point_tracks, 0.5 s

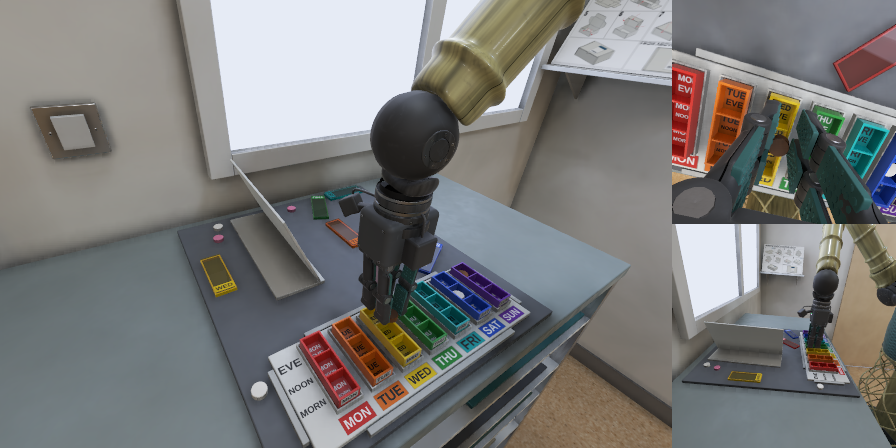R 68 105 451, -4 84 54, 84 -26 48, 19. Base. Camera 398, 4 -85 -53
0: (396.4, 226.8, 0.386)
1: (372.9, 303.4, 0.442)
2: (394.1, 293.0, 0.460)
base: (0.000, 0.000, 0.000)

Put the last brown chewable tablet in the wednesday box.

0: (396.5, 236.0, 0.381)
1: (373.6, 312.2, 0.437)
2: (393.3, 302.4, 0.454)
